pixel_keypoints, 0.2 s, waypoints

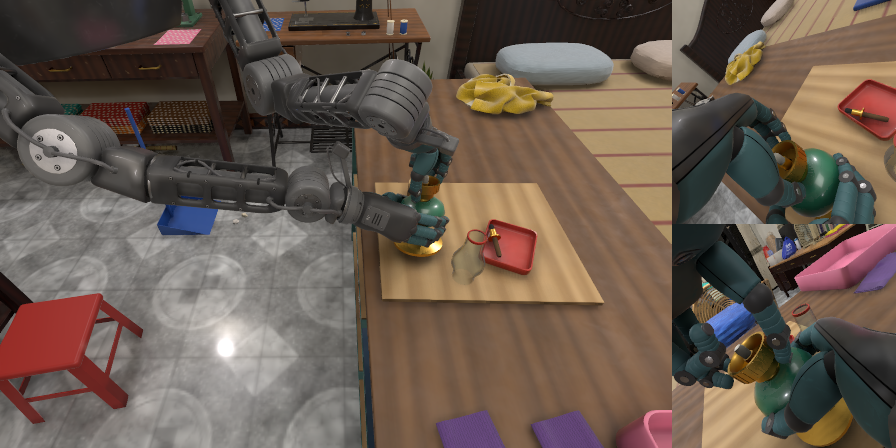R 161 -24 672, 69 -9 72, 64 53 -55, 65, tips 14 6 124, 20 89 125, 3 84 124, -12 82 122. L 157 -68 643, 3 71 70, -63 56 -54, 51, tips 17 -14 124, 24 -80 125, 6 -80 125, -10 -40 66. Base. Camera 541, -2 -71 -70

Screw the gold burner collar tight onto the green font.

R547486499572465493601494504t503514499i500488500m500499500r500500500 L598349504577454506595427501t498498500i500500500m500500500r500500499 B500500500
